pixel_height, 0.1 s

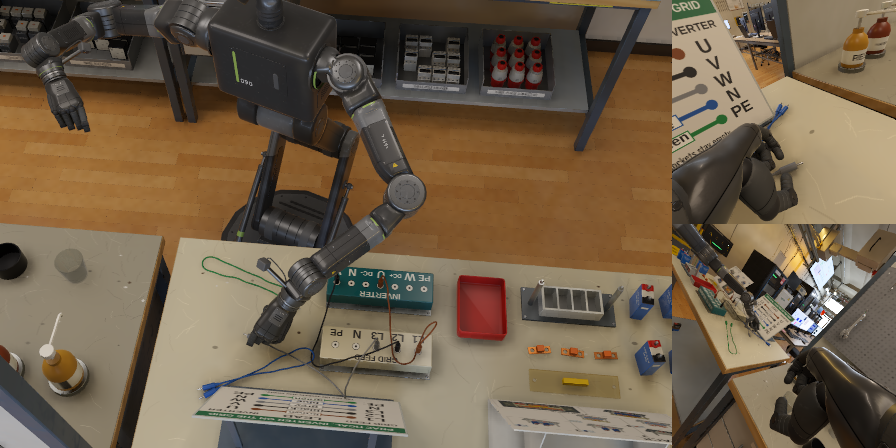R -621 1464 1191, 22 91 -36, 46 -42 -78, 10, tips 18 29 106, 17 65 108, 6 43 74, -10 40 66, -22 39 60. L -182 1679 739, -38 91 17, 41 0 91, 10, tips 17 -29 106, 17 -65 108, 6 -43 74, -10 -40 66, -21 -39 60. Base. Camera 1716, 1 85 53, 100 -1 0

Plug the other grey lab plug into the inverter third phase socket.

R085129252500500500500t500500500i500500500m500500500r500500499l500500500 L254329036500500500501t500500500i500500500m500500500r500500500l500499500 B500500500
